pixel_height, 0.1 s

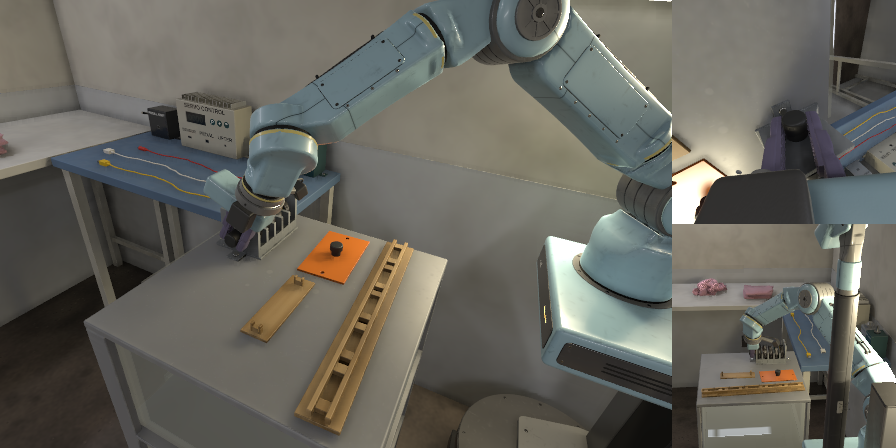R -127 320 489, -37 91 17, -83 -41 37, 22. Base. Camera 356, 4 49 87, 100 -8 0

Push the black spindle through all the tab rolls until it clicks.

R239241035500500500478 B500500500
